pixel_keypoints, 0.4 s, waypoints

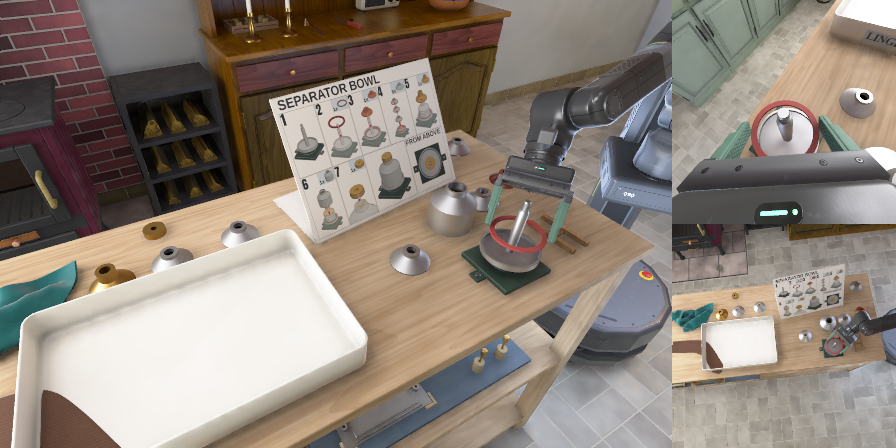R 335 6 731, -32 95 -2, -89 -29 35, 98. Base. Camera 574, 0 -77 -64

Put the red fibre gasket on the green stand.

R699420513711525515649499511
